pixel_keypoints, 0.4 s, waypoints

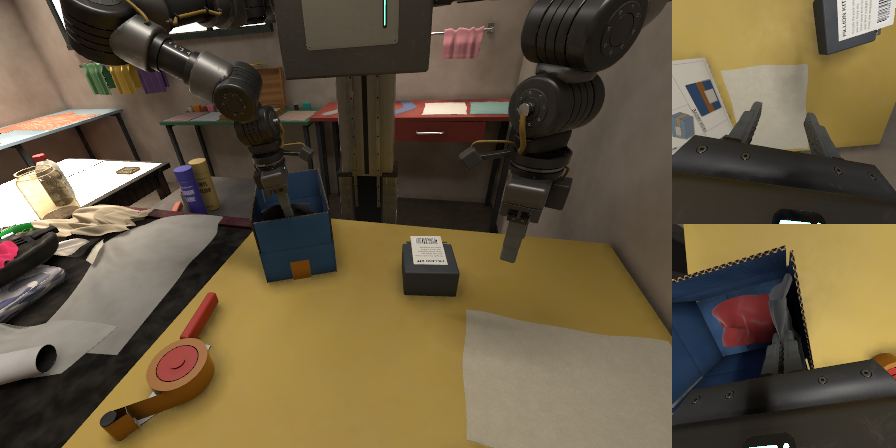R -114 -31 753, 22 81 55, 14 53 -84, 3. L 280 28 493, 8 83 55, 59 -49 65, 60. Base. Camera 1366, -8 -84 -54

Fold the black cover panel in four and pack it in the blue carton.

R435414503452479499452484507 L696420501681507500670546500 B500500501
